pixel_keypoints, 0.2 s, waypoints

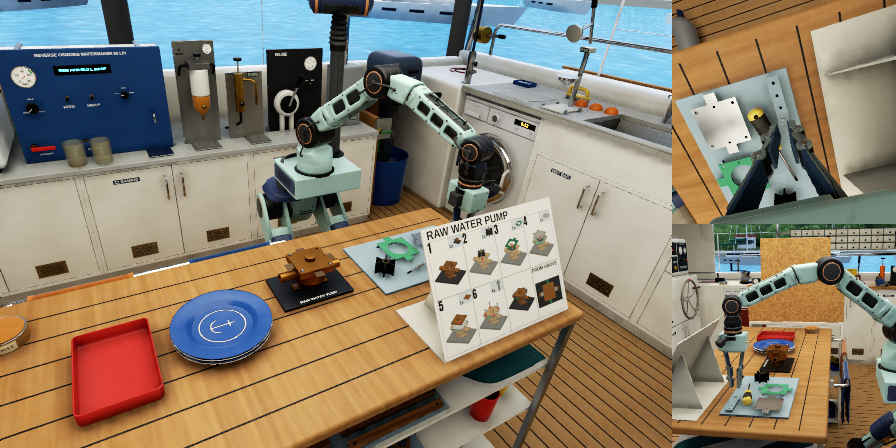R 351 52 1259, -4 87 50, 46 46 -76, 16. Base. Camera 745, 5 -86 -50

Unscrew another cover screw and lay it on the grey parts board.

R617454478607507480614516478 B500500500
